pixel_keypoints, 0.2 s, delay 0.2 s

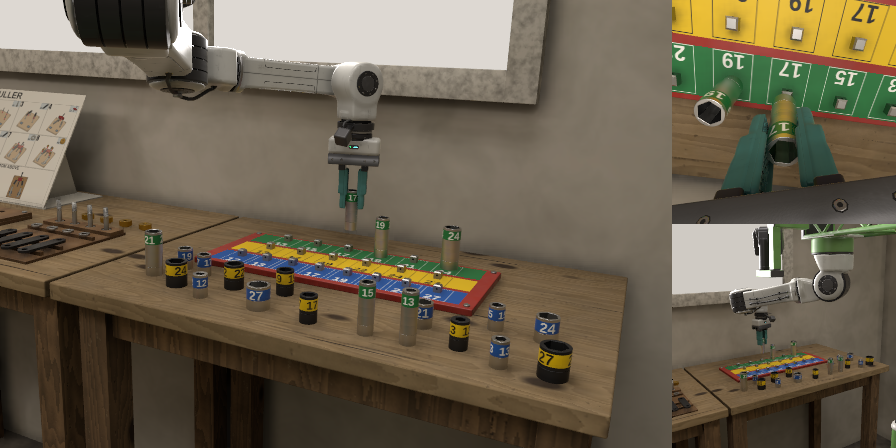R 31 -43 1266, -4 97 23, -99 -7 9, 23. Base. Camera 356, 4 -97 -24

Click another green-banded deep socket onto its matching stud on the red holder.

R517389507518481508508480506 B500500500
